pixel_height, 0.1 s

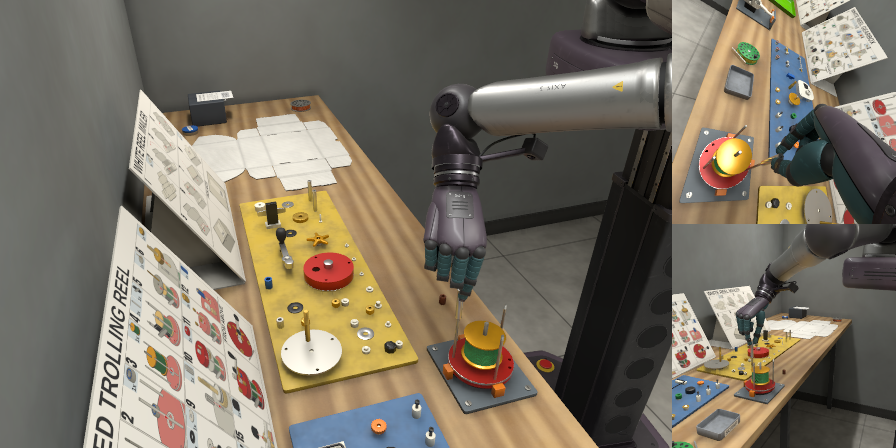R 159 455 564, 0 100 -3, -12 -3 -99, 0, tips 15 37 125, 16 56 126, 7 44 68, -10 41 60, -22 40 55. Base. Camera 614, -1 53 85, 100 3 0

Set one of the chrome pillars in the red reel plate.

R460300134500500500501t500506498i501494498m500500500r500500500l500500500 B500500500
